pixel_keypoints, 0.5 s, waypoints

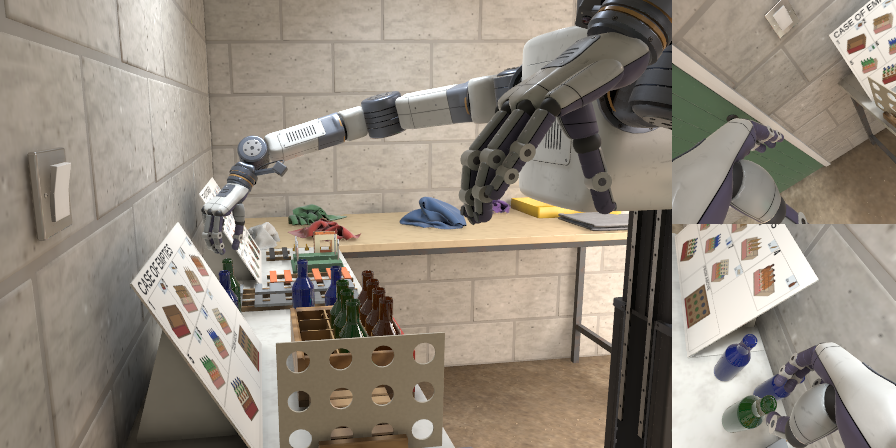R -240 49 1297, 1 99 17, -61 14 -78, 31, tips 15 24 124, 24 70 125, 7 70 125, -10 40 66, -22 39 59. L 172 -18 496, 2 98 19, 99 -4 12, 96, tips 15 12 123, 21 -106 124, 4 -106 125, -13 -107 122, -28 -104 102. Base. Camera 467, -2 -98 -19

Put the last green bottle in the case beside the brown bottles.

R389463503401540505382547501t500500500i500500500m500500500r500500500l500500500 L708248500
